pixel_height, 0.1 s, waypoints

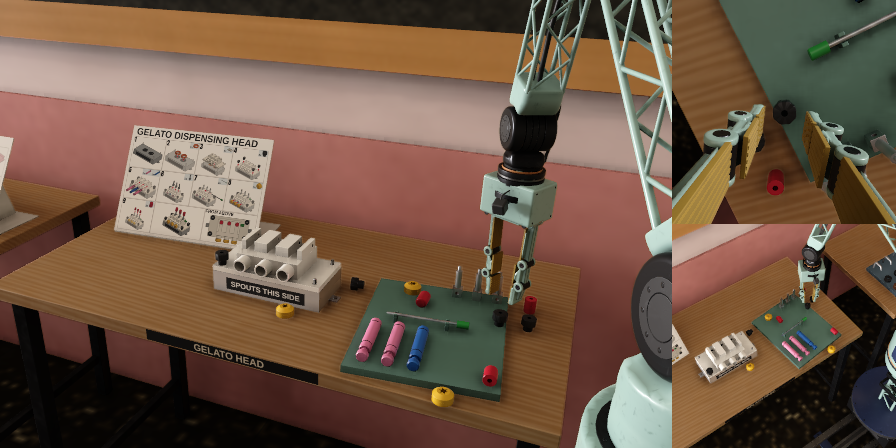R 367 656 1199, 0 100 0, -65 0 76, 45. Base. Camera 765, 1 40 92, 100 -2 0

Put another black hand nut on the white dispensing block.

R502292093 B501500500
